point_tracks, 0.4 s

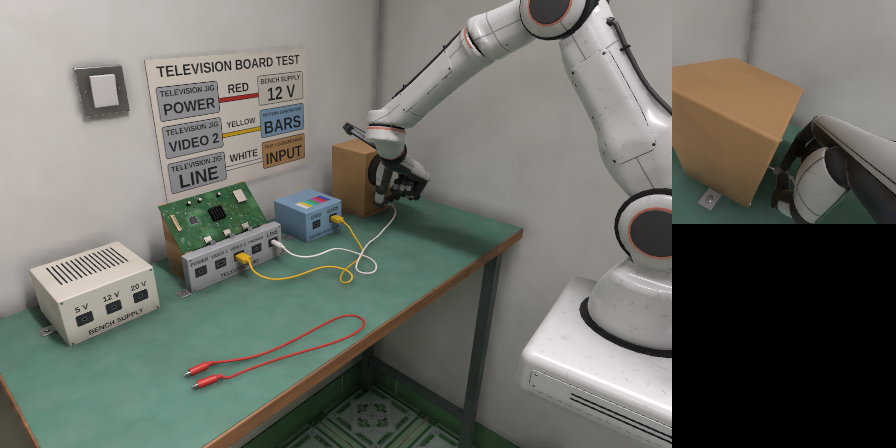R 137 -51 1265, -19 81 56, 69 -30 66, 0, tips 25 52 154, 26 78 157, 9 64 89, -15 60 80, -31 59 73. Base. Camera 508, 0 -91 -41
0: (398.1, 164.7, 1.198)
1: (384.0, 205.1, 1.258)
2: (388.6, 203.0, 1.272)
3: (0.025, 0.052, 0.154)
4: (0.026, 0.078, 0.157)
5: (0.009, 0.064, 0.089)
6: (-0.015, 0.060, 0.080)
7: (-0.031, 0.059, 0.073)
base: (0.000, 0.000, 0.000)

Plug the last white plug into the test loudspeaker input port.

0: (396.5, 164.5, 1.200)
1: (382.5, 204.7, 1.261)
2: (387.1, 202.6, 1.274)
3: (0.026, 0.060, 0.151)
4: (0.027, 0.071, 0.153)
6: (-0.015, 0.061, 0.080)
7: (-0.031, 0.059, 0.072)
